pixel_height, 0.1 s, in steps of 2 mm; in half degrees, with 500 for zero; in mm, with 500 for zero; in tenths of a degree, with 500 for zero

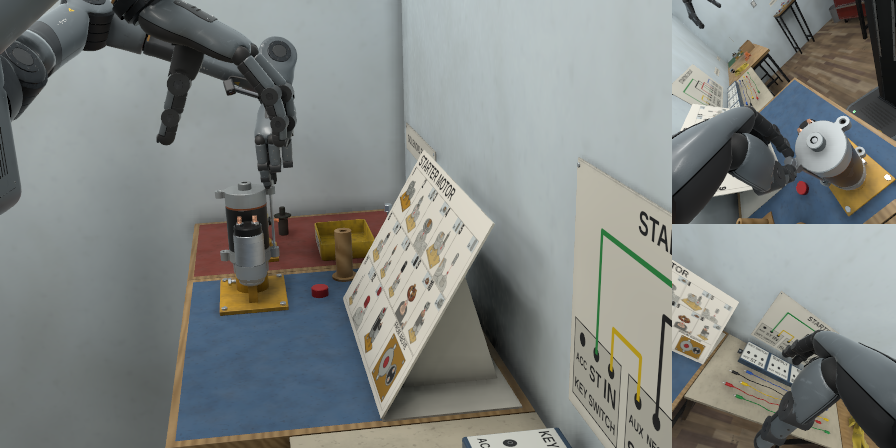R -119 176 869, 0 100 0, 100 0 -6, 96, tips 17 -13 122, 29 106 123, 6 107 125, -18 107 121. L -133 398 1524, 2 100 -1, -1 1 100, 0, tips 17 -35 123, 24 -58 124, 6 -43 72, -13 -40 65. Base. Camera 1461, -1 31 95, 100 5 0

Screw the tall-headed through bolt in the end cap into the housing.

R224130642 L271177531501551500500t502486495i499514494m500500497r500500497
